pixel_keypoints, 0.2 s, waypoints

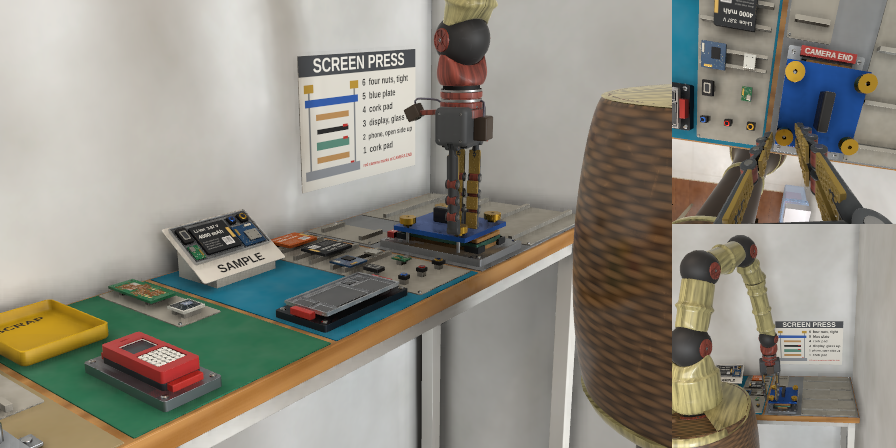R 197 -9 1208, 2 97 25, 50 -23 84, 36. Base. Camera 366, -2 -97 -25

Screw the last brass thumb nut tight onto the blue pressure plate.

R622378500614496500627484500 B500500500
